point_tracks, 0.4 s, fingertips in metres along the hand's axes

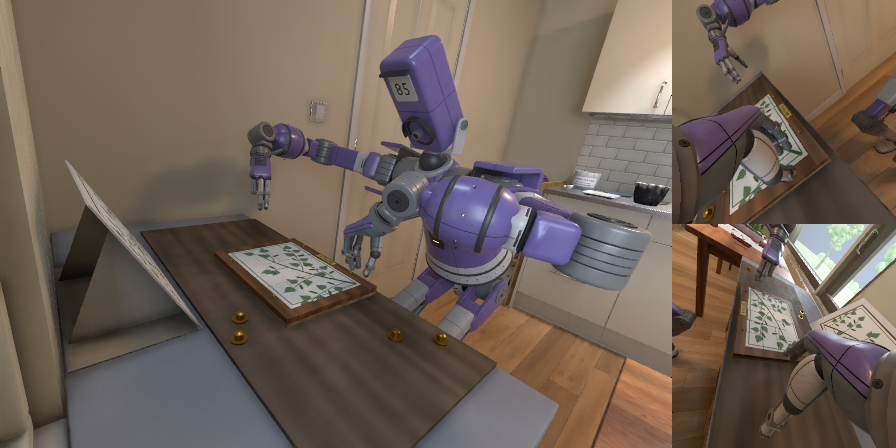R -229 -72 999, -11 95 30, 20 31 -93, 96, tips 15 -11 123, 24 105 124, 6 105 125, -10 40 66. L 56 97 713, -12 95 30, 57 31 -76, 23, tips 15 -28 124, 24 -65 125, 6 -65 125, -10 -40 66. Base. Camera 383, 11 -95 -30
0: (264.0, 161.7, 0.963)
1: (262.6, 195.7, 1.053)
2: (262.2, 204.8, 0.945)
3 thumb: (0.015, -0.011, 0.123)
4 index: (0.024, 0.105, 0.124)
5 middle: (0.006, 0.105, 0.125)
6 ring: (-0.010, 0.040, 0.066)
10: (367.6, 215.3, 0.678)
11: (365.8, 270.2, 0.697)
12: (353.9, 262.3, 0.730)
13 thumb: (0.015, -0.028, 0.124)
14 index: (0.024, -0.065, 0.125)
15 middle: (0.006, -0.065, 0.125)
16 ring: (-0.010, -0.040, 0.066)
base: (0.000, 0.000, 0.000)

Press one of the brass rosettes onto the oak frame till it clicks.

0: (264.1, 161.6, 0.963)
1: (262.7, 195.7, 1.053)
2: (262.3, 204.7, 0.945)
3 thumb: (0.015, -0.011, 0.124)
4 index: (0.024, 0.105, 0.125)
10: (419.6, 233.4, 0.604)
11: (415.8, 294.5, 0.622)
12: (400.9, 284.1, 0.657)
13 thumb: (0.015, -0.027, 0.124)
14 index: (0.024, -0.066, 0.125)
15 middle: (0.006, -0.066, 0.125)
16 ring: (-0.010, -0.041, 0.066)
